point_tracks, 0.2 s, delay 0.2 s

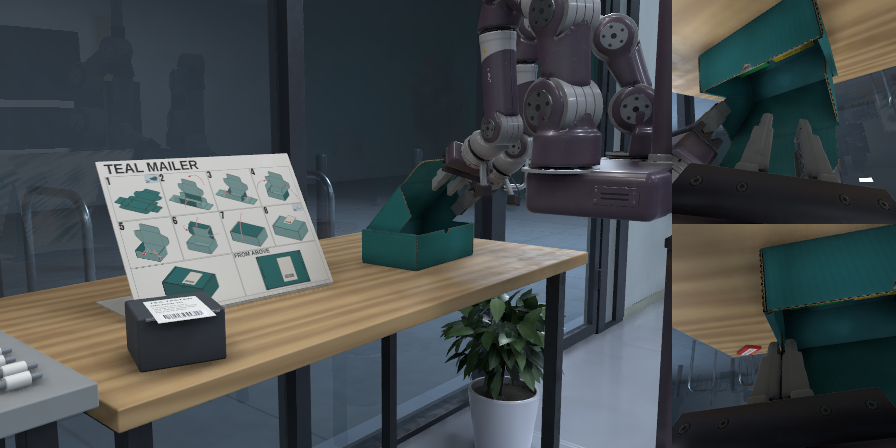R 306 -39 1658, -53 63 57, -65 14 -75, 6. L 239 -85 1473, -37 45 81, -93 -26 -28, 28. Base. Camera 1102, -1 -99 -14
0: (490.0, 174.8, 1.589)
1: (460.8, 206.6, 1.668)
2: (455.4, 207.9, 1.648)
10: (472.3, 155.5, 1.375)
11: (433.6, 181.4, 1.466)
12: (452.6, 187.4, 1.479)
base: (0.000, 0.000, 0.000)

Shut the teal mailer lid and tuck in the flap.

0: (489.8, 175.0, 1.589)
1: (460.1, 206.9, 1.665)
2: (455.9, 207.9, 1.650)
10: (475.3, 145.0, 1.372)
11: (441.1, 167.0, 1.477)
12: (463.1, 177.6, 1.480)
